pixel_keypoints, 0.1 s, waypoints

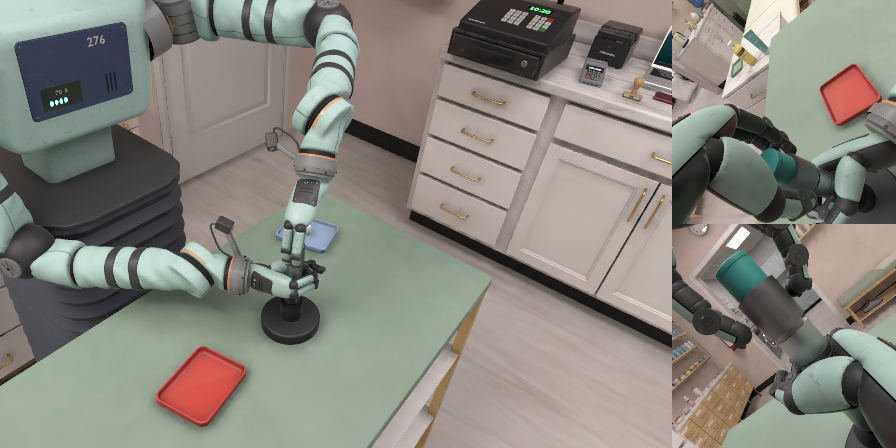R -26 70 830, 83 -27 49, 55 56 -62, 0, tips 19 52 93, 17 35 59, 4 33 58. L -60 39 765, -9 78 62, 14 -60 78, 34, tips 13 -16 105, 20 -62 105, 6 -63 105. Base. Camera 664, 10 -79 -61

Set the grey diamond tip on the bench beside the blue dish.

R417599499480557499486568499t501509494i500500490m500503495 L464440501466524497452552504t500500500i500500500m499501500 B500500500
